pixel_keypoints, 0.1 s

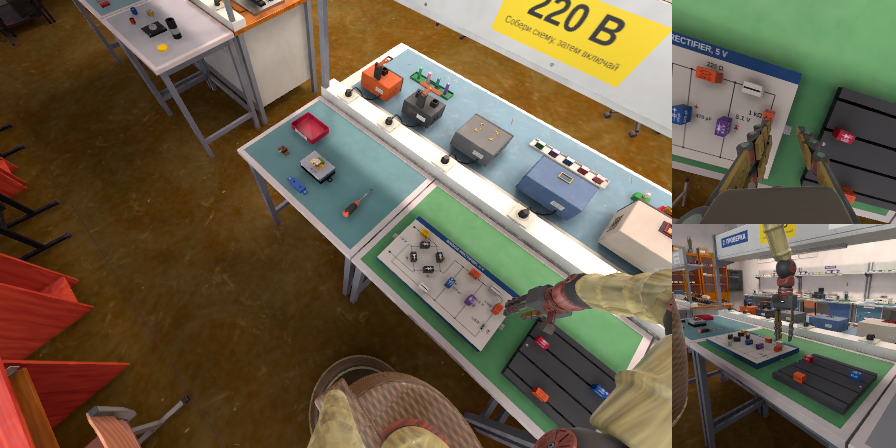R 589 286 917, -1 46 89, 90 40 -19, 40. Base. Camera 1054, 0 -45 -89

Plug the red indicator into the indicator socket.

R710625492676632491695640495 B500500500
